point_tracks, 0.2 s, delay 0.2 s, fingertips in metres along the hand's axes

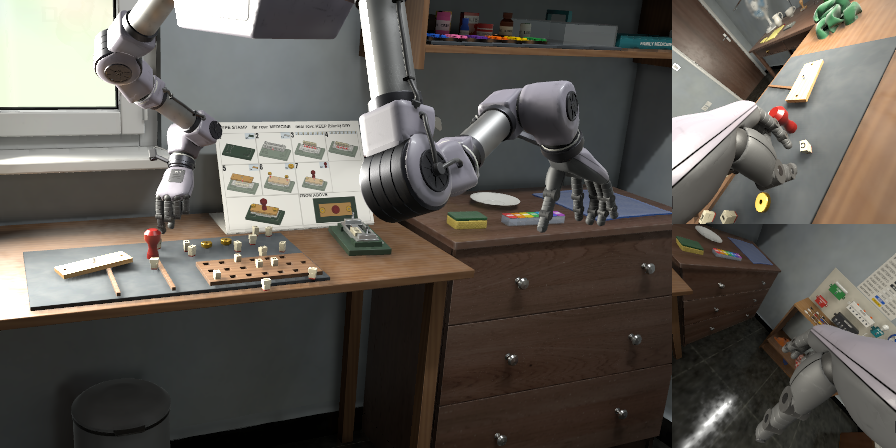R 380 -6 1271, -6 96 29, 78 -14 61, 96, tips 15 -12 123, 26 105 124, 5 106 125, -16 106 122, -40 102 103. L -395 4 1806, -5 96 29, 9 -29 95, 10, tips 15 -29 124, 22 -65 125, 5 -44 74, -11 -40 66, -27 -38 59. Base. Camera 1413, 6 -96 -29
0: (574.4, 148.4, 1.237)
1: (542.1, 224.3, 1.236)
2: (584.0, 214.8, 1.307)
3 thumb: (0.015, -0.012, 0.123)
4 index: (0.026, 0.105, 0.124)
5 middle: (0.005, 0.106, 0.125)
6 ring: (-0.016, 0.106, 0.122)
7 little: (-0.040, 0.102, 0.103)
10: (166.6, 175.3, 1.771)
11: (169.4, 222.9, 1.820)
12: (165.6, 226.7, 1.792)
13 thumb: (0.015, -0.029, 0.124)
14 index: (0.022, -0.065, 0.125)
15 middle: (0.005, -0.044, 0.074)
16 ring: (-0.011, -0.040, 0.066)
17 little: (-0.027, -0.038, 0.059)
base: (0.000, 0.000, 0.000)

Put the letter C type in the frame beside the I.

0: (574.5, 148.3, 1.237)
1: (542.4, 224.2, 1.236)
2: (584.2, 214.7, 1.307)
10: (157.6, 176.5, 1.766)
11: (160.8, 224.3, 1.815)
12: (155.4, 227.9, 1.786)
14 index: (0.022, -0.064, 0.126)
17 little: (-0.027, -0.038, 0.060)
